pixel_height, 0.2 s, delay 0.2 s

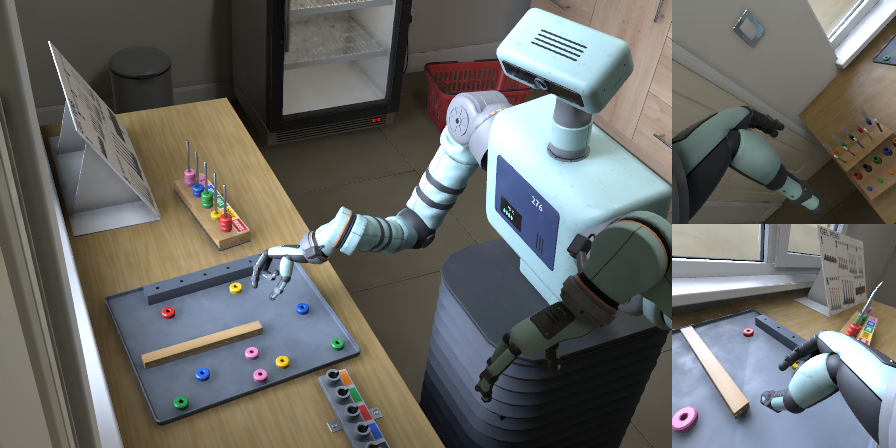R -75 1062 1141, -39 80 -45, -76 -1 65, 20, tips 13 16 105, 12 62 106, 6 36 62. L 259 711 631, 0 100 0, 92 0 39, 81, tips 13 10 103, 18 -89 104, 3 -90 105. Base. Camera 1137, 4 62 79, 100 -6 0

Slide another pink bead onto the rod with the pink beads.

R262324053502493496501t500500500i500500500m500500500 L519376426
